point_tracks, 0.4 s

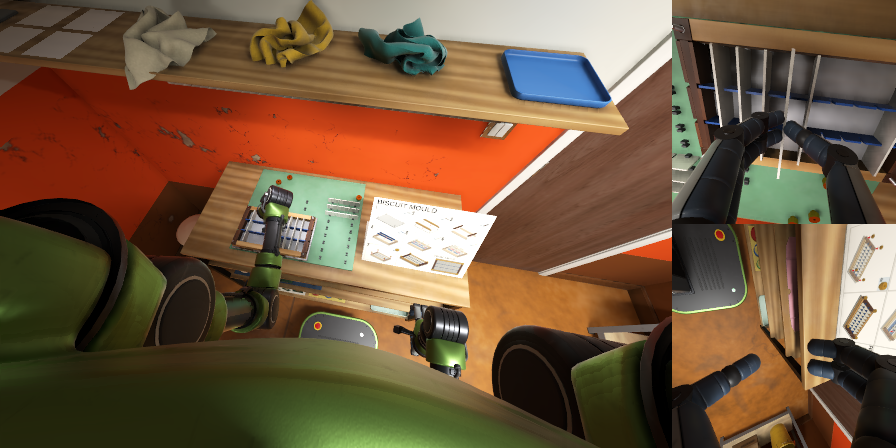R 247 317 717, 7 10 99, 17 -98 8, 45, tips 0 -32 130, 12 31 130, -12 30 130. L -244 12 952, 7 47 88, -98 -12 14, 0, tips 0 8 145, 12 -7 147, -12 -7 146. Base. Camera 1754, 0 -46 -89
0: (424.3, 337.4, 0.598)
1: (410.7, 332.4, 0.715)
2: (413.5, 311.6, 0.720)
3: (0.000, -0.032, 0.130)
4: (0.012, 0.031, 0.130)
5: (-0.012, 0.030, 0.130)
10: (268.3, 211.2, 0.847)
11: (275.4, 225.5, 0.954)
12: (279.9, 226.1, 0.951)
13: (0.000, 0.008, 0.145)
14: (0.012, -0.007, 0.147)
15: (-0.012, -0.007, 0.146)
base: (0.000, 0.000, 0.000)

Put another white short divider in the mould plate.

0: (424.2, 337.4, 0.598)
1: (410.6, 332.4, 0.715)
2: (413.5, 311.7, 0.720)
3: (0.000, -0.032, 0.129)
4: (0.012, 0.030, 0.130)
10: (269.1, 212.7, 0.857)
11: (276.1, 226.7, 0.964)
12: (280.5, 227.3, 0.961)
13: (0.000, -0.003, 0.140)
14: (0.012, 0.002, 0.143)
15: (-0.012, 0.001, 0.143)
